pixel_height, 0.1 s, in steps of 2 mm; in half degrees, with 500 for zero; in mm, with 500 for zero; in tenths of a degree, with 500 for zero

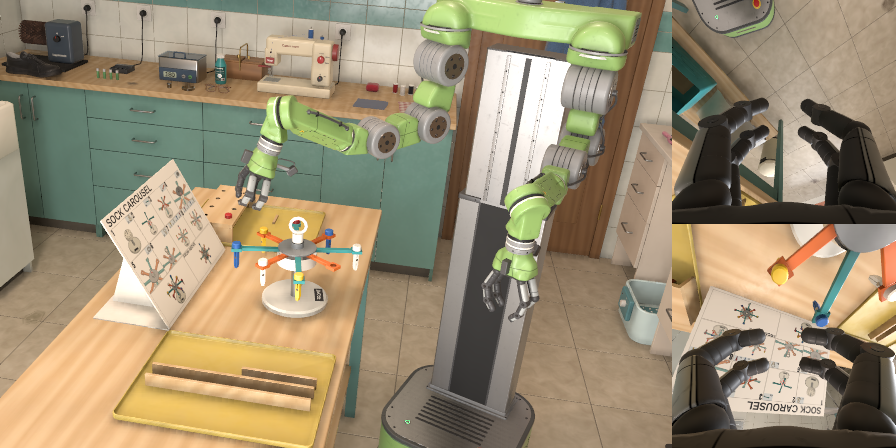R -182 712 1596, -34 93 -9, 26 0 -97, 35, tips 18 -26 130, 18 25 130, -18 25 130, -18 -25 130. L 437 807 1324, 0 100 0, 69 0 -72, 35, tips 18 26 147, 18 -25 147, -18 -26 147, -18 26 147. Base. Camera 1809, 3 43 90, 100 -7 0

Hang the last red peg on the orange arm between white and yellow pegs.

R241188556501504497501t500500500i500499500m500500500r500501499 L506307501i500500500m500500500r500500500 B500500500
